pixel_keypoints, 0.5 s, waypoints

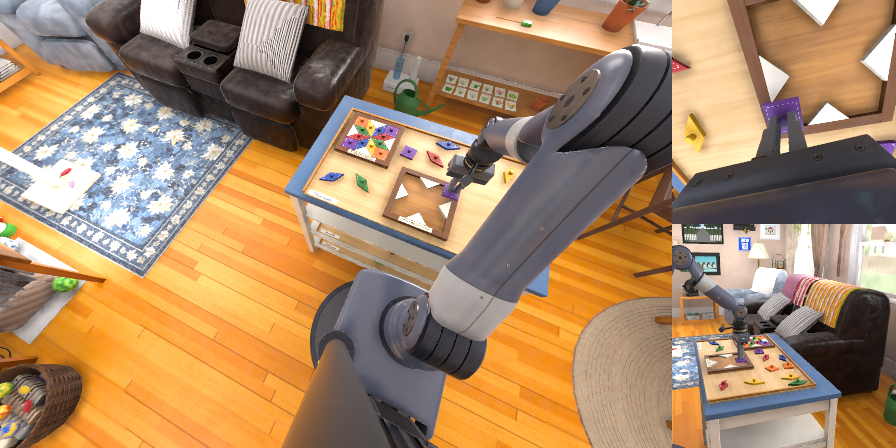R 385 -116 731, 0 41 91, -95 -30 14, 13. Base. Head 25 66. Camera 693, 0 -41 -91

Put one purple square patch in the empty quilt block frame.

R633408513616445512611442510 E500499
